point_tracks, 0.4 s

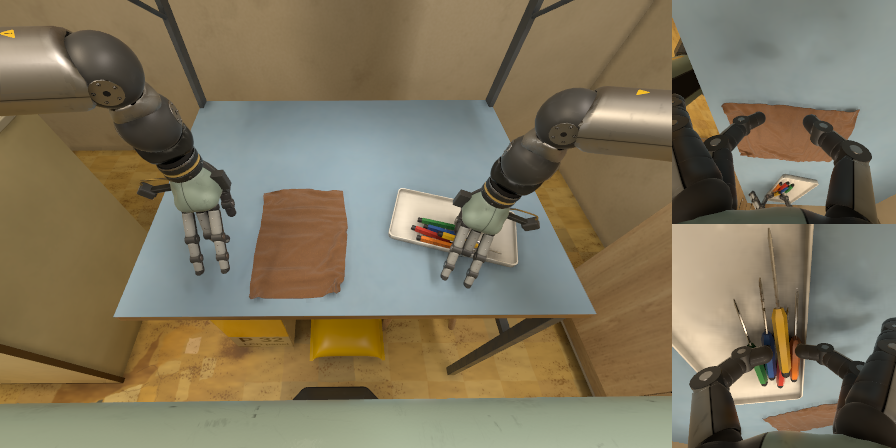R 258 34 651, -16 57 81, -28 76 -59, 23, tips 0 -21 129, 23 102 129, 0 19 130, -23 102 129. L -211 -1 586, 14 57 81, -1 -82 57, 43, tips 0 32 145, 23 -103 129, 0 -29 147, -23 -103 129. Base. Camera 574, 0 -57 -82
0: (487.0, 204.6, 0.554)
1: (455.9, 231.3, 0.664)
2: (455.0, 247.1, 0.639)
3: (0.000, -0.021, 0.129)
4: (0.023, 0.102, 0.129)
5: (0.000, 0.019, 0.130)
6: (-0.023, 0.102, 0.129)
10: (193.4, 179.9, 0.489)
11: (229.0, 209.2, 0.605)
12: (222.4, 236.2, 0.568)
13: (0.000, 0.032, 0.145)
14: (0.023, -0.103, 0.129)
15: (0.000, -0.029, 0.147)
16: (-0.023, -0.103, 0.129)
base: (0.000, 0.000, 0.000)

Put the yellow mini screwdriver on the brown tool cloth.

0: (486.7, 204.5, 0.554)
1: (455.6, 232.9, 0.661)
2: (454.8, 245.1, 0.642)
3: (0.000, -0.016, 0.129)
4: (0.023, 0.102, 0.130)
5: (0.000, 0.014, 0.130)
10: (193.2, 180.0, 0.489)
11: (228.9, 209.2, 0.605)
12: (222.2, 236.3, 0.568)
13: (0.000, 0.031, 0.145)
14: (0.023, -0.102, 0.130)
15: (0.000, -0.030, 0.147)
